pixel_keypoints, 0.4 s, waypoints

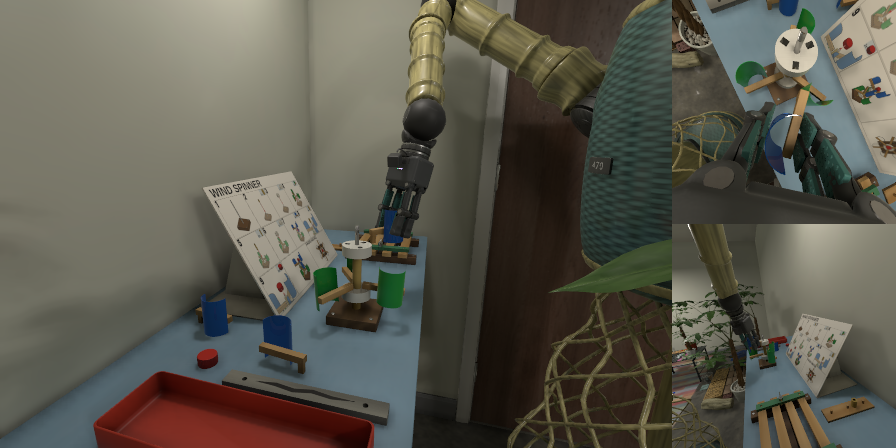R 124 4 700, -27 96 5, -54 -19 82, 34. Base. Camera 344, 0 -97 -23

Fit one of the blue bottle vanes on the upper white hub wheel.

R567406484562492483544487468 B500500500
